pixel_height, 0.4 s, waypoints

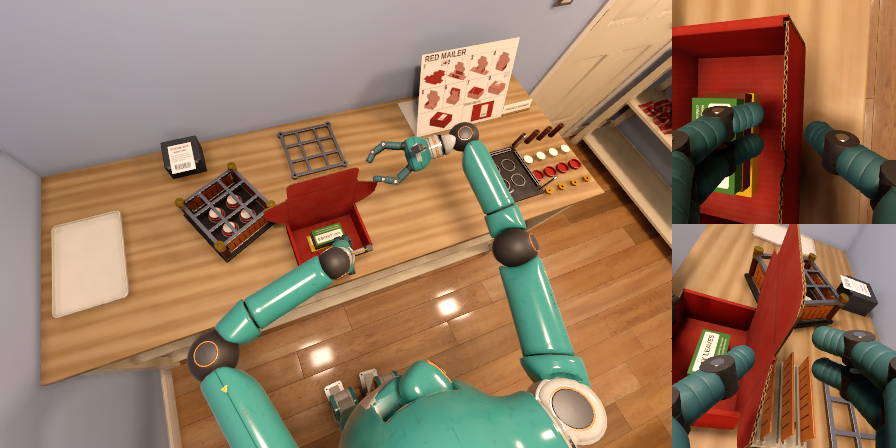R 164 688 474, -89 43 -16, -35 -40 85, 37, tips 0 -28 146, 12 26 146, -12 26 146. L 108 860 287, 25 88 40, 32 31 -89, 26, tips 0 22 146, 12 -21 147, -12 -21 147. Base. Camera 974, 8 91 40, 100 -8 0

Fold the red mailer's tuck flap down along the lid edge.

R371166287496504503501t500500500i500501500m500501500 L348251109500499500499t500500500i500500500m500500500 B500500500
